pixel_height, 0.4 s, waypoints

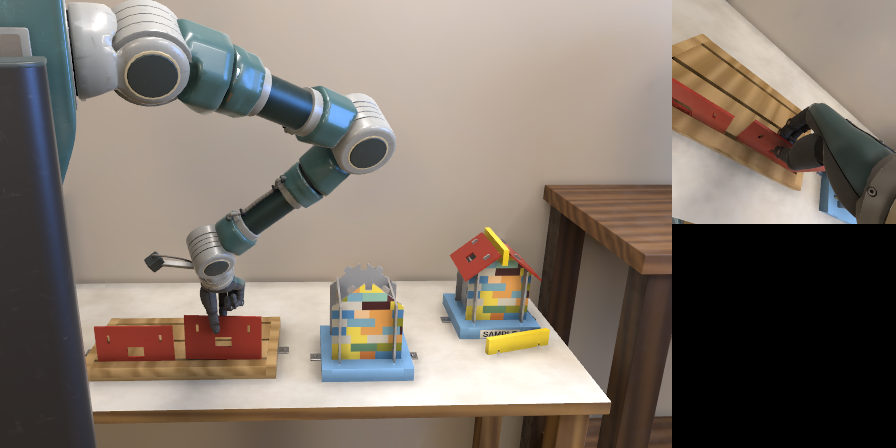R -227 570 1061, 0 100 0, -4 0 100, 0, tips 16 40 124, 23 53 125, 5 53 125, -9 40 61, -21 39 55. Base. Camera 673, 0 32 95, 100 -1 0

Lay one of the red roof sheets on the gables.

R215315123500500499500t504527487i497486494m500486492r500500501l501501500 B500499500
